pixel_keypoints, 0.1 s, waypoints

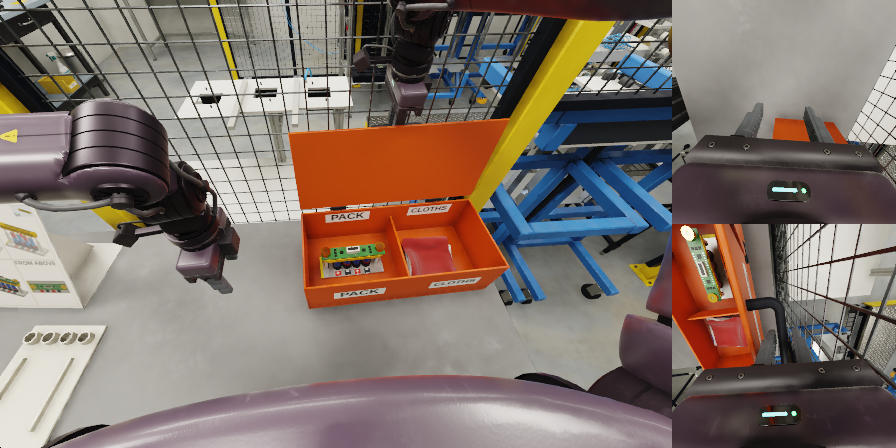R 127 -210 553, -1 48 88, -12 -87 48, 22. L -202 88 468, 0 61 80, -11 -79 60, 58. Base. Head -6 53. Camera 628, 0 -60 -80

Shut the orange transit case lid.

R570277500557366503554350497 L364514498395542499389598499 B500500500 E503500
